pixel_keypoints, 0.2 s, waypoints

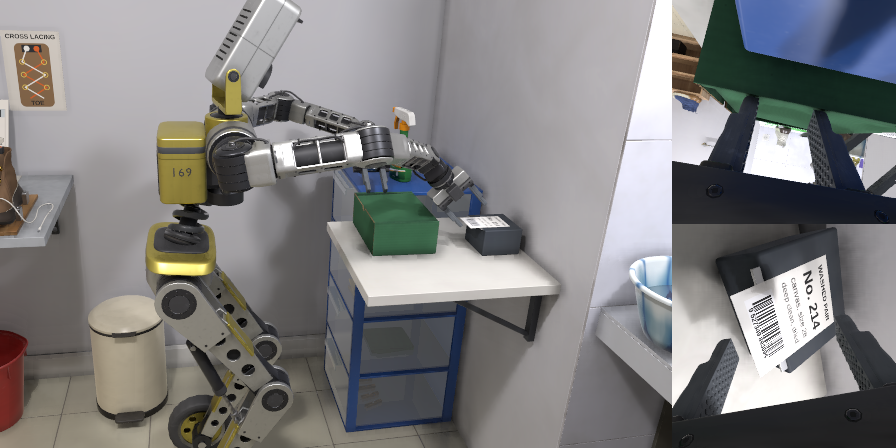R 363 -34 1785, 64 64 42, 73 -67 -10, 76. L 119 -105 1926, 13 84 -52, 98 -3 20, 40. Base. Camera 722, 5 -93 -37

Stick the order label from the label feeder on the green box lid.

R609441503621502503647466503 L533397500549446500530446500 B500500500
